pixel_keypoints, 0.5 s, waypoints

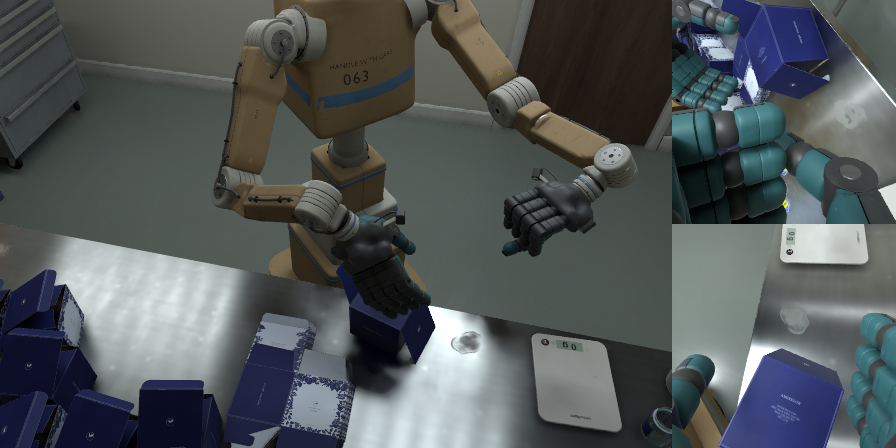R 149 107 1161, 69 54 48, -11 74 -66, 128, tips 0 -78 181, 43 76 184, 14 76 184, -14 76 184, -43 76 184. L 388 48 1183, -75 64 18, 51 37 78, 0, tips 0 0 181, 43 -9 145, 14 -9 145, -14 -9 145, -43 -9 145. Camera 1125, 0 -70 -72

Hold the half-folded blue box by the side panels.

R520508526562532522528615514t500481499i500517500m500517500r500517500l500517500 L720479500t500500500i500501500m500500500r500500500l500500500
